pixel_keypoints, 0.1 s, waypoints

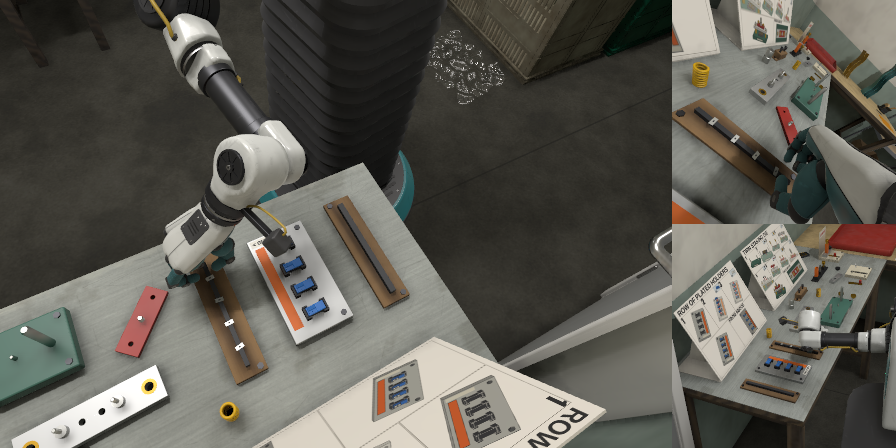R -202 77 690, -8 47 88, -83 45 -32, 10, tips 17 29 106, 18 65 108, 6 44 74, -10 40 66, -21 39 60. Base. Camera 684, 8 -47 -88

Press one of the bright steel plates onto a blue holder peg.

R357530518380573514365585516t500500500i500499500m500500500r500500500l500500499 B500500500
